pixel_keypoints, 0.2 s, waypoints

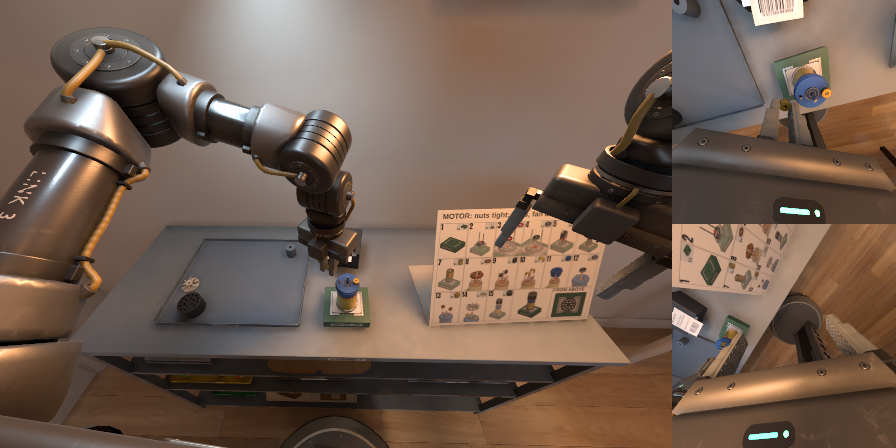R 299 51 312, 0 74 67, 70 48 -53, 110. L -17 98 504, 0 73 68, 86 34 -37, 13. Base. Camera 588, 0 -74 -67

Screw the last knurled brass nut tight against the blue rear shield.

R786444501 L500514488504574494496568485
